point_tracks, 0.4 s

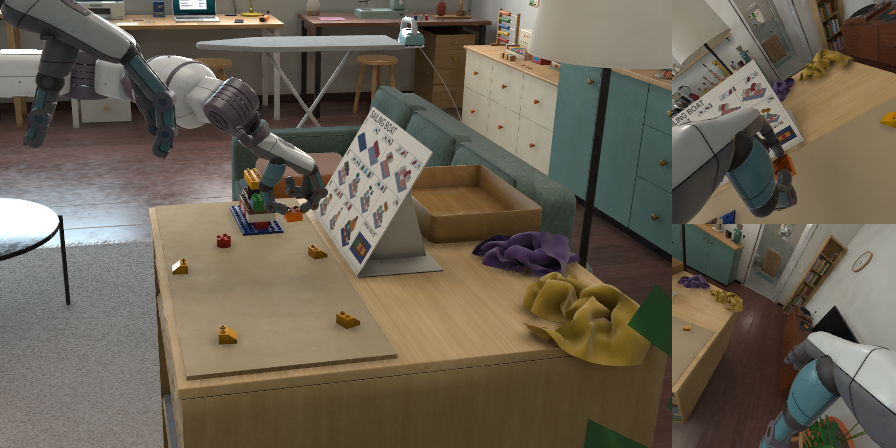R -265 -99 979, -3 94 34, 100 3 0, 119, tips 21 -14 152, 30 130 154, 6 130 155. L -85 -23 1777, -1 94 35, -95 10 -29, 13, tips 25 -34 134, 26 -79 136, 9 -55 82. Base. Camera 736, 2 -94 -35
0: (90.9, 25.2, 0.938)
1: (35.7, 132.4, 0.980)
2: (160.1, 136.6, 0.979)
3: (0.021, -0.014, 0.152)
4: (0.030, 0.130, 0.154)
5: (0.006, 0.130, 0.155)
10: (292.2, 154.4, 1.735)
11: (285.0, 212.3, 1.772)
12: (300.7, 210.8, 1.782)
13: (0.025, -0.034, 0.134)
14: (0.026, -0.079, 0.136)
15: (0.009, -0.055, 0.082)
base: (0.000, 0.000, 0.000)

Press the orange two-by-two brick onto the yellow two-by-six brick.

0: (91.0, 24.7, 0.938)
1: (35.7, 132.0, 0.979)
2: (160.1, 136.2, 0.979)
10: (276.3, 138.8, 1.843)
11: (272.7, 193.4, 1.882)
12: (281.8, 192.6, 1.888)
13: (0.026, -0.048, 0.128)
14: (0.029, -0.065, 0.129)
